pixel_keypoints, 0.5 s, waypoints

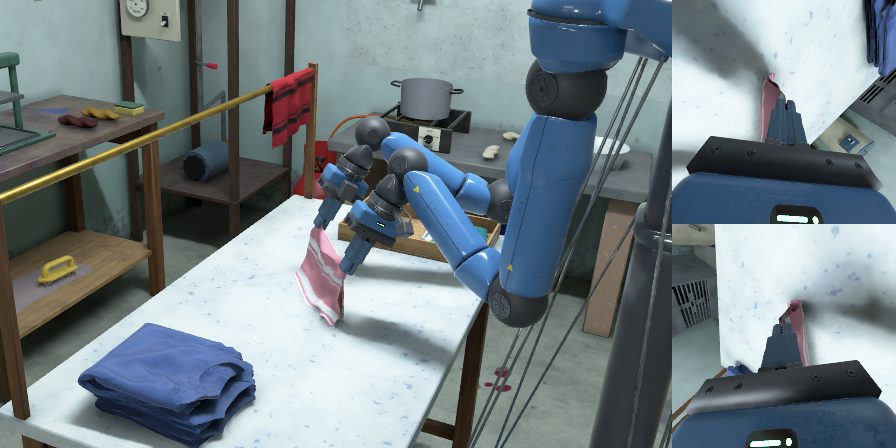R -32 -4 1630, -49 84 23, 83 38 41, 2. L 23 81 1437, -50 84 23, -83 -38 -41, 2. Base. Camera 759, 5 -92 -39

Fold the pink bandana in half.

R527443514498510514504514513 L560501515526576516533580514 B500500500
